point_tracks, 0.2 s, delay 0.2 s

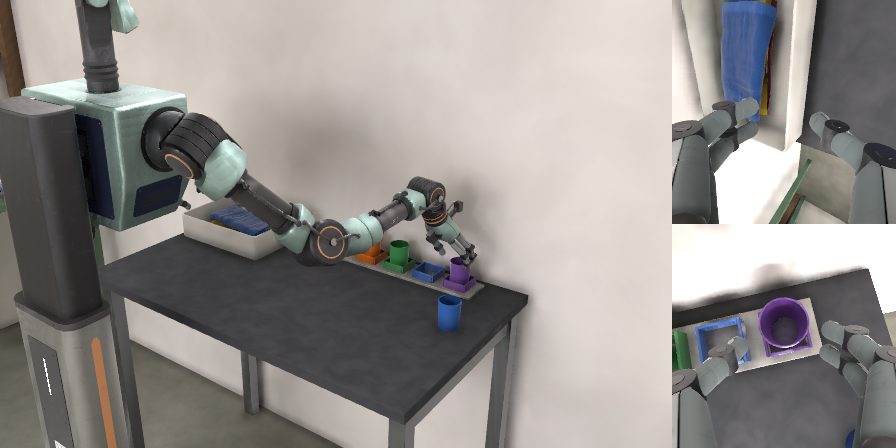R 300 80 1743, 40 64 65, 68 28 -68, 66, tips 0 -42 146, 12 41 147, -12 41 147. L -407 -78 1968, 35 66 67, -52 73 -45, 46, tips 0 32 145, 12 -31 146, -12 -31 147. Base. Camera 844, -1 -92 -38
0: (439.3, 224.3, 1.664)
1: (440.2, 249.6, 1.772)
2: (467.0, 260.1, 1.714)
3: (0.000, -0.042, 0.146)
4: (0.012, 0.041, 0.147)
5: (-0.012, 0.041, 0.147)
10: (171.6, 165.9, 1.888)
11: (185.8, 204.1, 1.953)
12: (199.9, 187.7, 1.982)
13: (0.000, 0.032, 0.145)
14: (0.012, -0.031, 0.146)
15: (-0.012, -0.031, 0.147)
base: (0.000, 0.000, 0.000)

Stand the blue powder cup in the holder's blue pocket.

0: (433.2, 216.9, 1.621)
1: (433.8, 242.7, 1.732)
2: (463.8, 254.8, 1.665)
3: (0.000, -0.048, 0.146)
4: (0.012, 0.045, 0.147)
5: (-0.012, 0.045, 0.147)
10: (171.4, 165.9, 1.887)
11: (185.7, 204.0, 1.953)
12: (199.7, 187.7, 1.982)
14: (0.012, -0.030, 0.147)
15: (-0.012, -0.031, 0.146)
